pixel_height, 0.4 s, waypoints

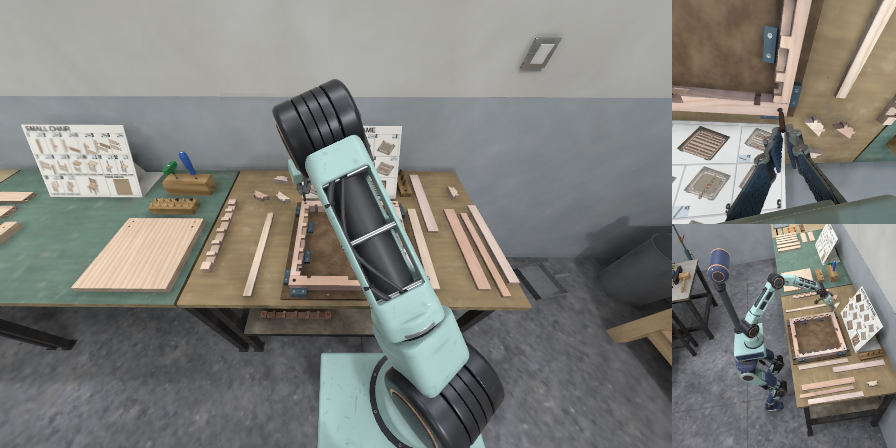R -126 568 674, -16 91 39, -92 0 -38, 9. Base. Head 0 49. Camera 688, 0 75 66, 100 0 0

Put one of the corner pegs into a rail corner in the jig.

R303191107500501500492 B500500500 E500499
